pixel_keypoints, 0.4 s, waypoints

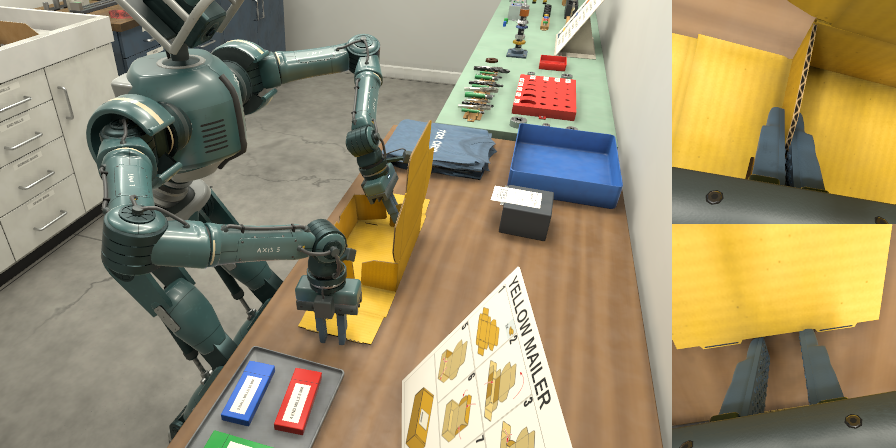R -6 210 1023, 7 87 49, 97 5 -23, 25. L 148 -18 1334, 42 83 37, -31 52 -80, 2. Base. Camera 746, 0 -84 -54

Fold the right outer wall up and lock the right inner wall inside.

R493581500484648511508658505 L541428503558493505559489501 B500500500
